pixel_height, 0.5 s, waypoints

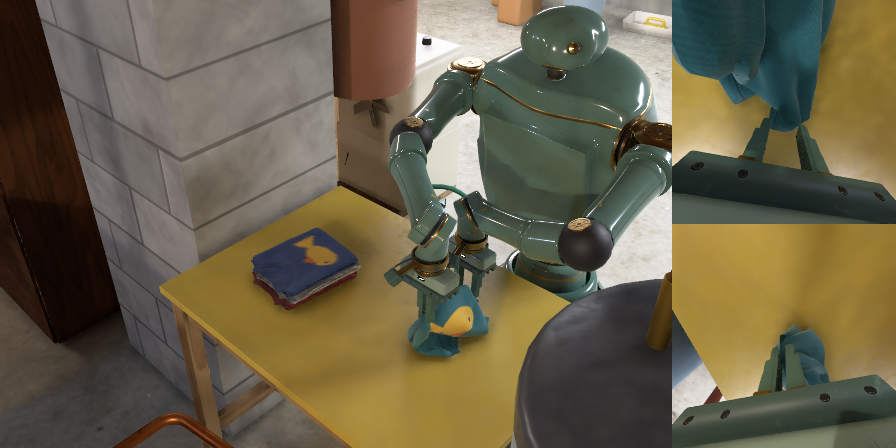R 147 963 1050, 0 100 0, -70 -1 72, 7. L 261 1058 1238, 1 100 1, -65 0 76, 36. Base. Camera 1098, -2 58 82, 100 3 0

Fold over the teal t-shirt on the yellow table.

R426313135500500500498 L465292022500500500497
